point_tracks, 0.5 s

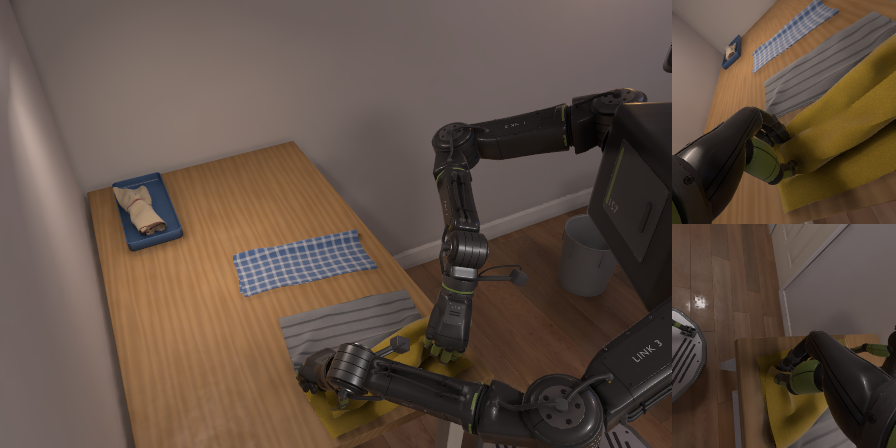R 225 252 1085, 0 64 77, -25 74 -62, 0, tips 14 39 125, 19 53 126, 4 52 126, -13 47 121, -28 49 110. L -5 314 1030, 4 79 61, 50 51 -70, 36, tips 15 -21 124, 21 -72 125, 4 -72 125, -13 -72 122, -27 -75 110. Base. Camera 1672, -4 -80 -60
0: (460.1, 320.6, 0.993)
1: (450.2, 347.0, 1.091)
2: (449.0, 356.0, 1.079)
3: (0.014, 0.039, 0.125)
4: (0.019, 0.053, 0.126)
5: (0.004, 0.052, 0.126)
6: (-0.013, 0.047, 0.121)
7: (-0.028, 0.049, 0.110)
10: (329.2, 349.8, 0.957)
11: (340.0, 402.8, 1.011)
12: (325.1, 381.2, 1.050)
13: (0.015, -0.021, 0.124)
14: (0.021, -0.072, 0.125)
15: (0.004, -0.072, 0.125)
16: (-0.013, -0.072, 0.122)
17: (-0.027, -0.075, 0.110)
base: (0.000, 0.000, 0.000)

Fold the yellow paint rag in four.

0: (460.2, 320.7, 0.993)
1: (450.2, 347.1, 1.091)
2: (449.0, 356.1, 1.079)
3: (0.017, 0.060, 0.117)
4: (0.020, 0.039, 0.121)
5: (0.005, 0.046, 0.123)
7: (-0.028, 0.050, 0.110)
10: (329.4, 350.7, 0.958)
11: (339.0, 401.9, 1.015)
12: (326.3, 383.6, 1.048)
13: (0.015, -0.026, 0.124)
14: (0.021, -0.068, 0.125)
15: (0.004, -0.067, 0.125)
16: (-0.013, -0.066, 0.122)
17: (-0.027, -0.071, 0.110)
